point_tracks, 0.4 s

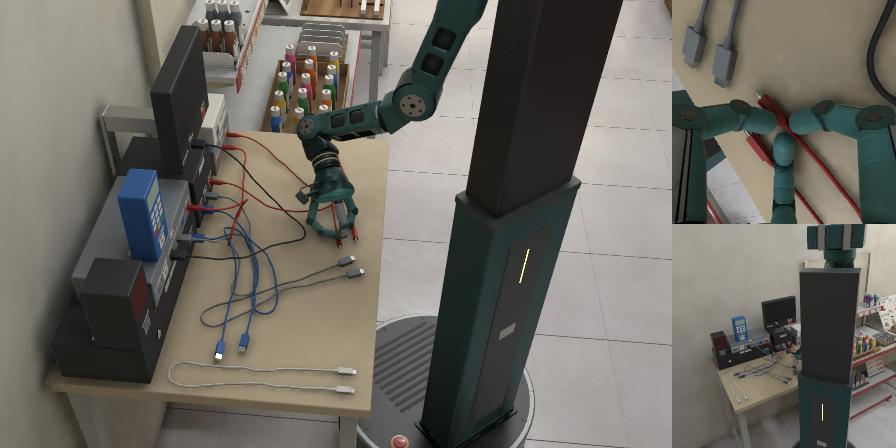R 5 30 1733, 13 94 30, -30 -25 92, 13, tips 0 -16 135, 12 7 136, -12 7 136. Base. Camera 1220, 1 -72 -69
0: (330.1, 184.6, 1.697)
1: (339.7, 238.4, 1.718)
2: (335.2, 234.4, 1.748)
3: (0.000, -0.016, 0.135)
4: (0.012, 0.007, 0.136)
5: (-0.012, 0.007, 0.136)
base: (0.000, 0.000, 0.000)

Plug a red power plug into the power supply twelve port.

0: (330.2, 187.0, 1.701)
1: (339.1, 239.9, 1.728)
2: (336.2, 237.1, 1.748)
3: (0.000, -0.013, 0.136)
4: (0.007, 0.004, 0.136)
5: (-0.006, 0.004, 0.136)
base: (0.000, 0.000, -0.001)
